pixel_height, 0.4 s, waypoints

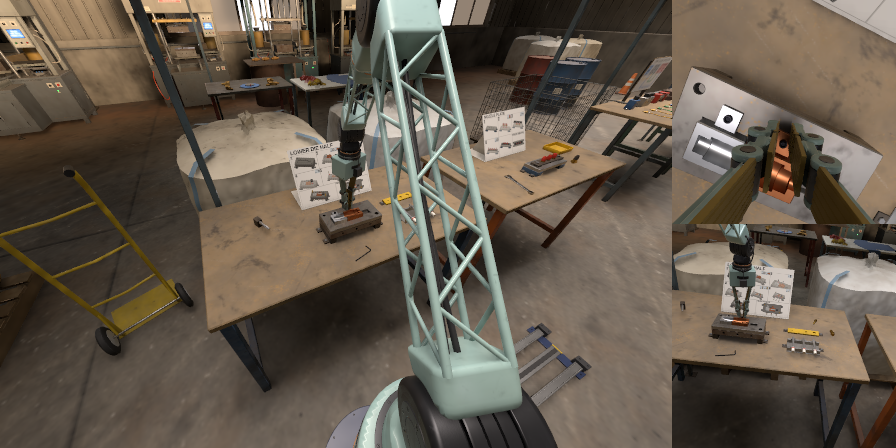R 52 663 880, 0 100 0, 73 0 68, 14. Base. Camera 775, 0 67 75, 100 0 0

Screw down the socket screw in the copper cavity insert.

R346203112500473500500
